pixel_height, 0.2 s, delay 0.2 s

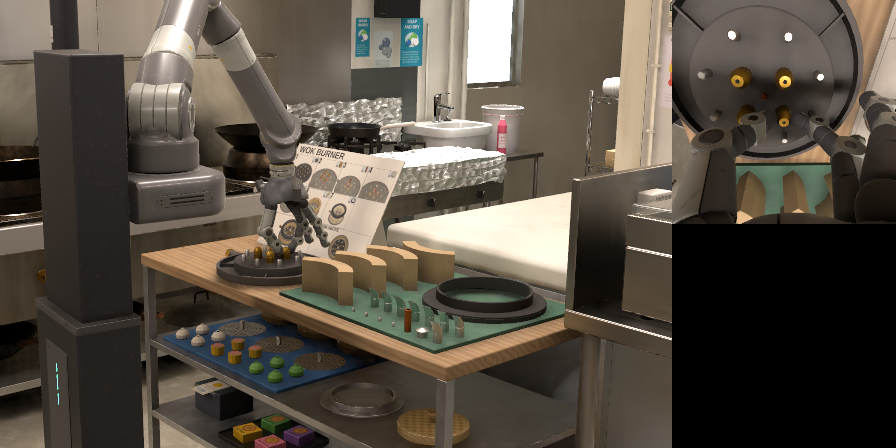R -118 563 2362, 4 100 4, 78 -5 63, 16, tips 0 -21 175, 30 95 176, 0 18 177, -30 99 175. Camera 632, 0 21 98, 100 -1 0

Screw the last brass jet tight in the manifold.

R285245070499606499485t500508497i500500500m500488495r500500500
